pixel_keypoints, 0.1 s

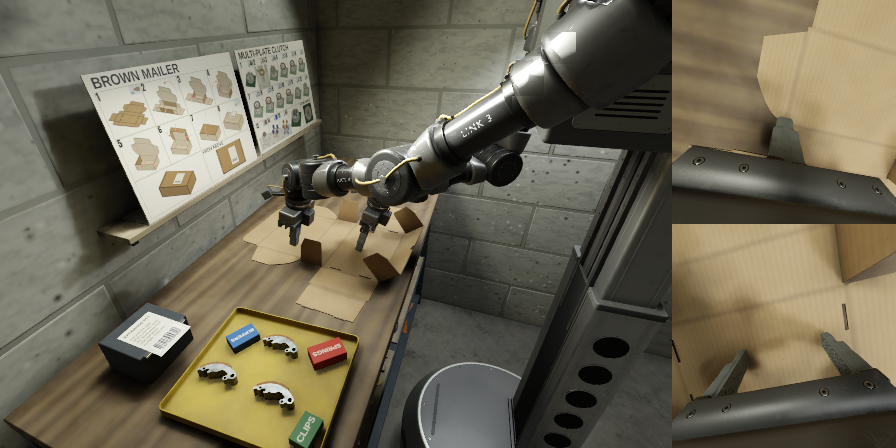R 92 42 1057, -22 77 60, 42 -48 77, 100. L -116 46 967, -14 80 58, 42 -48 77, 0. Base. Camera 604, -3 -85 -52

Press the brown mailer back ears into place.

R540477507522540503536509509 L461473503
